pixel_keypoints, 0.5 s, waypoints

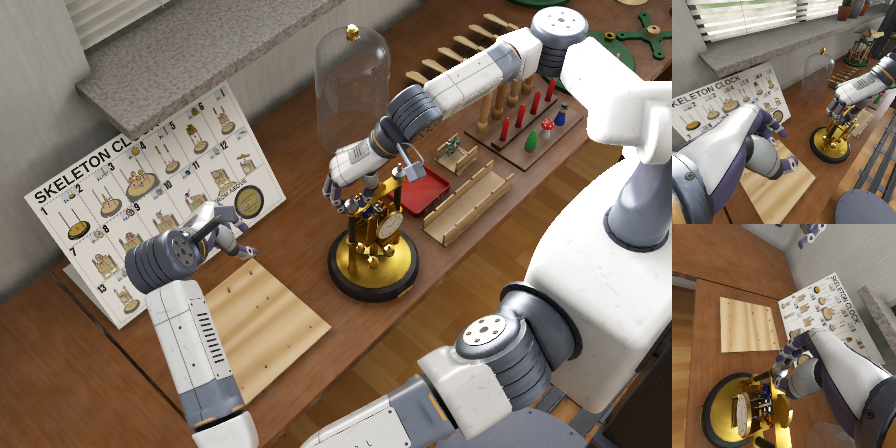R 30 -38 1337, 2 59 81, -99 14 -7, 18, tips 15 31 124, 24 64 125, 6 64 125, -10 41 57, -21 40 52. L -143 24 1170, 56 32 76, 34 76 -56, 21, tips 16 -22 124, 15 -72 126, 6 -43 74, -10 -40 66, -22 -39 59. Base. Camera 1322, -2 -59 -81

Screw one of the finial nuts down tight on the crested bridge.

R514401501519472496511461506t501518494i498491497m500491496r500501499l500502498 L356486500413536500406507500t500500500i500500500m500500500r500500500l501500499 B500500500
